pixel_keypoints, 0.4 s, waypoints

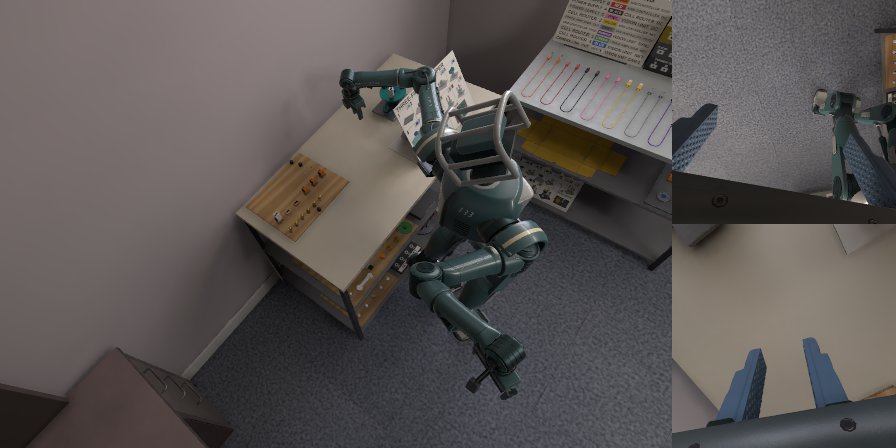R 96 -483 1870, 24 43 87, 51 71 -49, 34. L 391 377 1079, 15 50 85, -41 -76 51, 110. Base. Camera 1548, -15 -50 -85

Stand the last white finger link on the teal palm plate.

R500337484498359485509367490 L660704501 B500500500
